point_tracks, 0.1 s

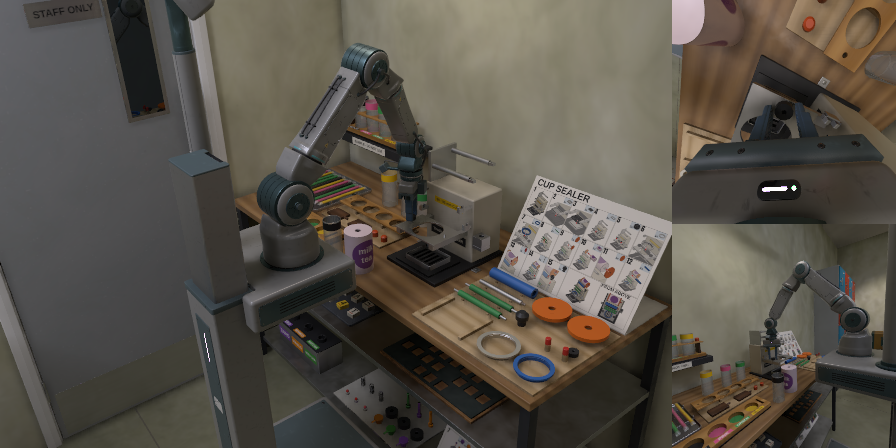R 232 -30 1948, 7 89 45, 38 -44 81, 32. Base. Camera 1785, -7 -89 -46
0: (410.0, 177.2, 1.894)
1: (408.1, 216.9, 1.927)
2: (413.0, 209.7, 1.969)
base: (0.000, 0.000, 0.000)

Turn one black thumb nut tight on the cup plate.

0: (410.0, 177.2, 1.894)
1: (408.6, 216.3, 1.931)
2: (412.6, 210.3, 1.966)
